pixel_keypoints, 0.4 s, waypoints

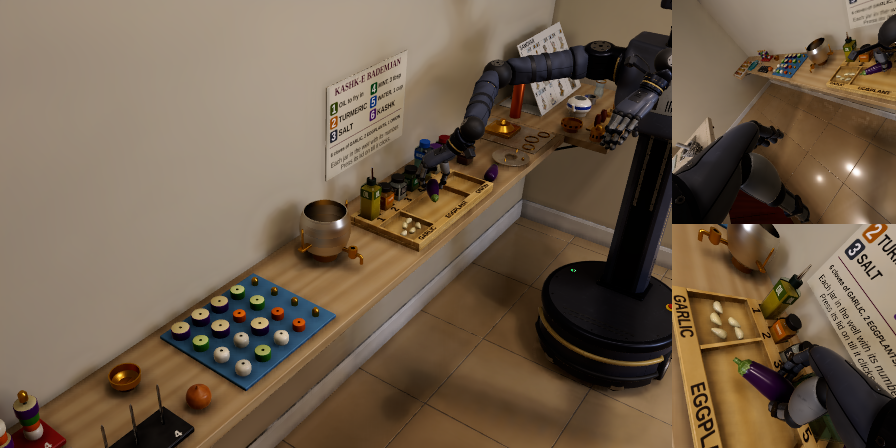R 303 -123 2275, -1 79 61, -100 -1 0, 31, tips 16 22 125, 24 69 126, 7 69 125, -10 43 56, -22 41 51. L 757 -230 1929, -1 85 53, 86 -27 44, 96, tips 15 12 123, 21 -106 124, 4 -106 125, -13 -107 122, -28 -104 102. Base. Camera 1192, 1 -85 -53

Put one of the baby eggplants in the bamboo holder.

R594419499597466500584466499t501512498i499494499m500494498r500499500l501499501 L791307500796363500766377500 B499500500
